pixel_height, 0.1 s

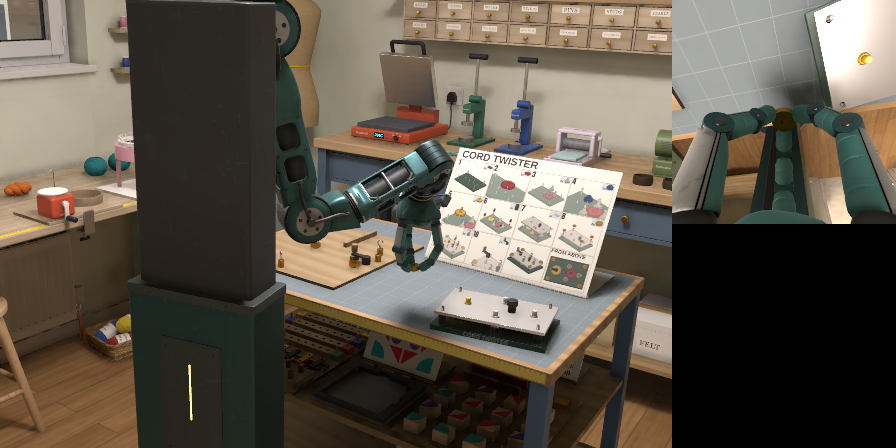R 173 540 1501, 0 100 1, 23 1 -97, 20, tips 0 -18 152, 16 9 152, -16 9 152. Base. Camera 651, 1 29 96, 100 -2 0

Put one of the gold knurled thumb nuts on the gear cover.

R429271107499505500485t500511495i485492492m515492492 B500500500
